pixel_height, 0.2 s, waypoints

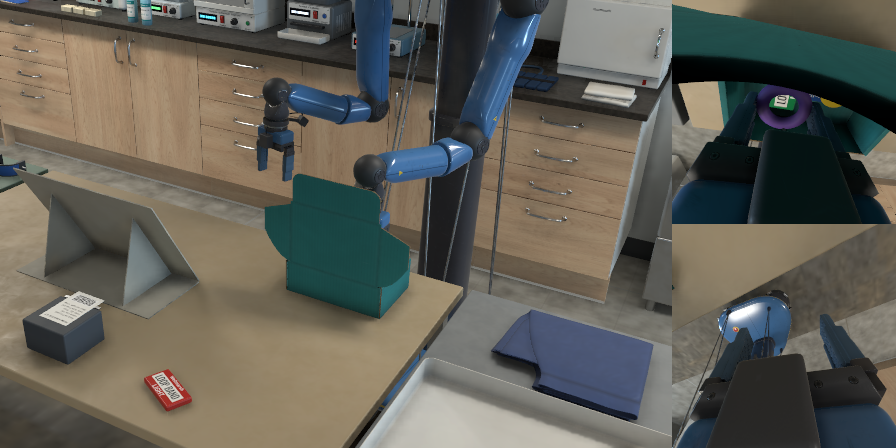R -142 841 1983, -3 100 -2, -74 -1 68, 88. L 98 904 1624, 0 100 0, -88 0 48, 66. Base. Camera 1007, 1 45 89, 100 -3 0

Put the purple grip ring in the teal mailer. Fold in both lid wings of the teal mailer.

R274170166 L364270068500501500490 B500500500
